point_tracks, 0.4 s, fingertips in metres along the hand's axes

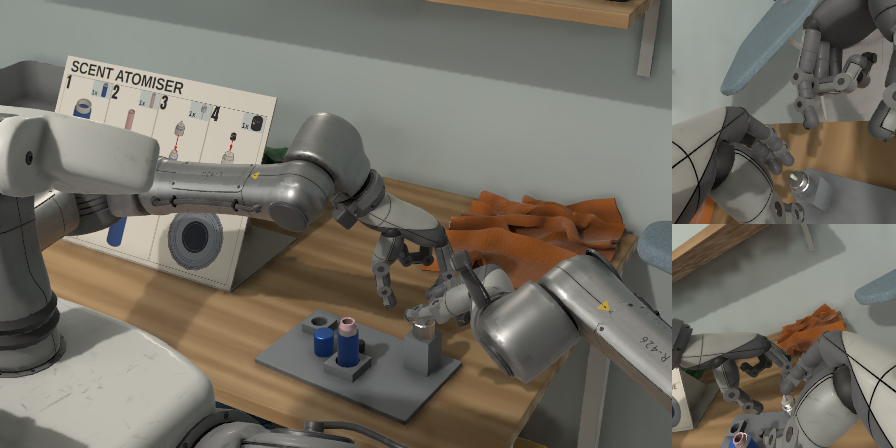R 111 92 1201, -66 20 72, 63 -38 68, 25, tips 14 22 134, 16 79 135, 7 47 80, -11 43 71. L 98 92 1295, 1 89 46, -98 11 -18, 40, tips 14 -23 134, 26 -79 135, 7 -79 136, -11 -43 71. Camera 816, -1 -88 -47
0: (507.1, 284.8, 1.114)
1: (417.1, 308.3, 1.185)
2: (438.7, 292.1, 1.216)
3 thumb: (0.014, 0.022, 0.134)
4 index: (0.016, 0.079, 0.135)
5 middle: (0.007, 0.047, 0.080)
6 ring: (-0.011, 0.043, 0.071)
10: (413.3, 211.4, 1.239)
11: (388.6, 297.8, 1.289)
12: (433.7, 292.1, 1.300)
13 thumb: (0.014, -0.023, 0.134)
14 index: (0.026, -0.079, 0.135)
15 middle: (0.007, -0.079, 0.136)
16 ring: (-0.011, -0.043, 0.071)

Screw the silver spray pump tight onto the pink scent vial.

0: (506.7, 284.6, 1.113)
1: (416.7, 308.2, 1.185)
2: (438.3, 291.9, 1.216)
3 thumb: (0.014, 0.021, 0.134)
6 ring: (-0.011, 0.043, 0.072)
10: (425.3, 222.5, 1.246)
11: (400.5, 307.5, 1.297)
12: (445.4, 301.5, 1.308)
16 ring: (-0.011, -0.044, 0.071)
